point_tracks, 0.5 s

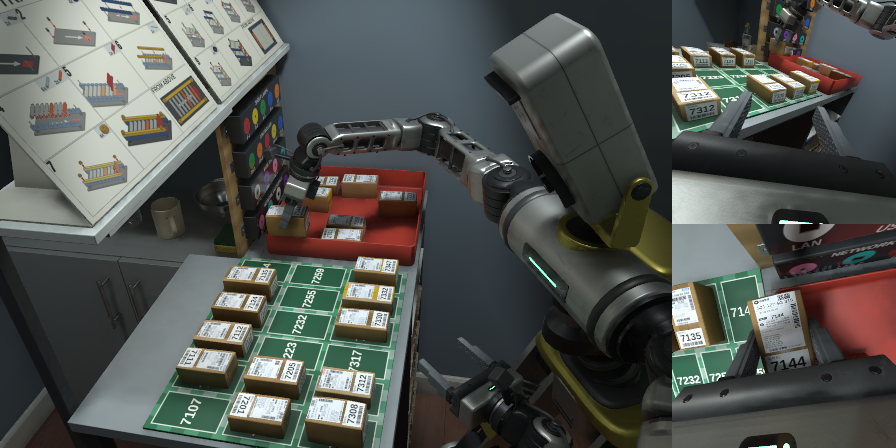R -115 -18 1278, -33 76 56, 15 -54 83, 56. L 185 226 931, -54 -44 72, 84 -33 43, 76. Base. Camera 783, -5 -84 -54
0: (301.0, 173.7, 1.211)
1: (282.1, 224.2, 1.246)
2: (289.5, 207.0, 1.309)
10: (497.0, 402.9, 0.845)
11: (464.5, 343.6, 0.952)
12: (422.1, 368.1, 0.911)
base: (0.000, 0.000, 0.000)

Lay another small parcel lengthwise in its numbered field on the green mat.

0: (281.9, 203.1, 1.166)
1: (262.7, 253.3, 1.206)
2: (272.1, 235.6, 1.263)
10: (497.0, 402.9, 0.845)
11: (464.6, 343.6, 0.952)
12: (422.2, 368.0, 0.911)
